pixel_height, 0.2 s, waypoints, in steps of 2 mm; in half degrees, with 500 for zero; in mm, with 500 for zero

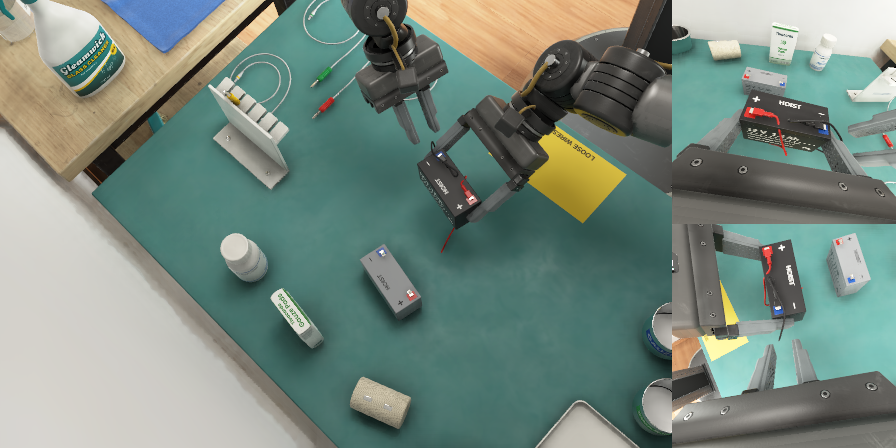R -14 888 477, 24 88 -42, -86 0 -50, 23. L 28 905 393, -72 56 -42, -50 0 87, 97. Camera 1831, -14 92 35, 99 15 0

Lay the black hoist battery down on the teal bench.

R427141460499500498500 L454183464500499500490
